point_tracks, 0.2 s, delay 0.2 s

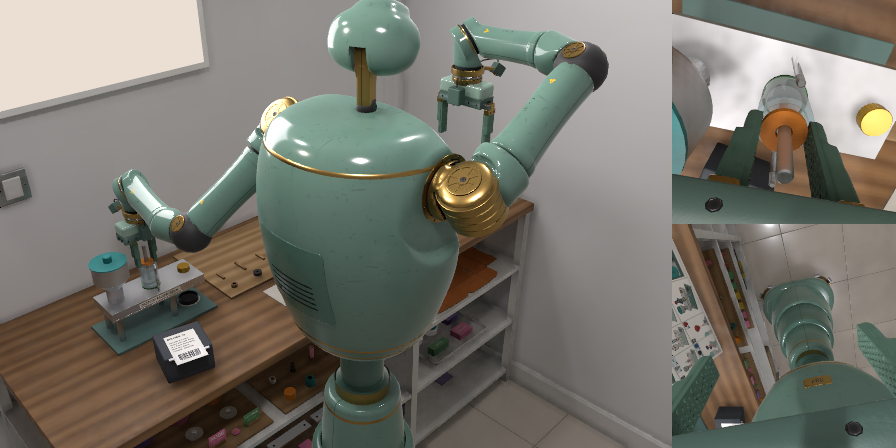R 285 -202 1509, 3 87 48, 67 34 -66, 110. L -498 92 1769, 3 88 48, 74 -35 58, 34. Base. Camera 1113, -3 -87 -48
0: (466.1, 79.9, 1.451)
1: (439.9, 125.2, 1.551)
2: (486.4, 140.0, 1.466)
10: (137.0, 218.0, 1.711)
11: (154.1, 254.5, 1.784)
12: (135.6, 262.3, 1.753)
base: (0.000, 0.000, 0.000)

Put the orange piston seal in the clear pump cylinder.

0: (466.1, 79.9, 1.451)
1: (439.9, 125.2, 1.551)
2: (486.3, 140.0, 1.466)
10: (137.2, 219.0, 1.712)
11: (153.1, 255.8, 1.784)
12: (137.0, 262.6, 1.757)
